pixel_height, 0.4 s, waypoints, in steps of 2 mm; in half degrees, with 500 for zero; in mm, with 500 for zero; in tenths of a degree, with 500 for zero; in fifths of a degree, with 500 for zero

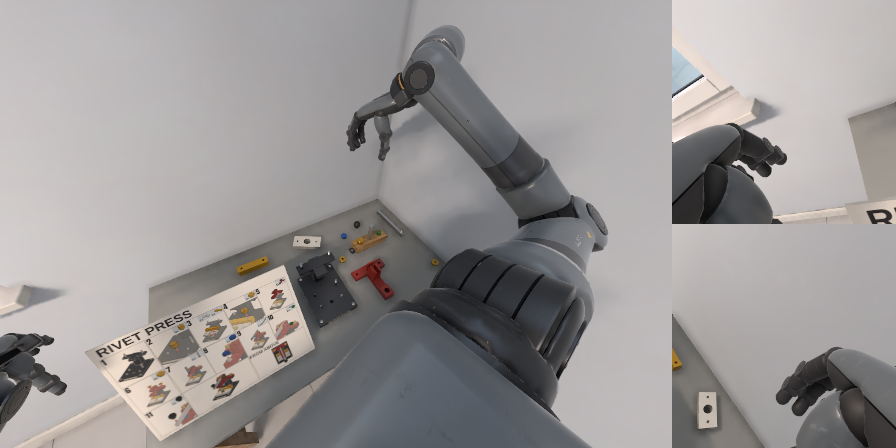R 79 273 511, 0 100 0, -76 0 65, 63, tips 17 6 124, 27 86 125, 6 87 125, -16 86 121. L -545 491 95, 1 100 1, 82 0 -58, 96, tips 17 13 122, 29 -106 123, 6 -107 125, -18 -107 121. Base. Head -44 47. Camera 1548, 0 73 69, 100 0 0

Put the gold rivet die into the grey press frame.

R364176590500488500472t501515499i499489499m500491500r500491500 L046365529t500500500m500500500r500500500
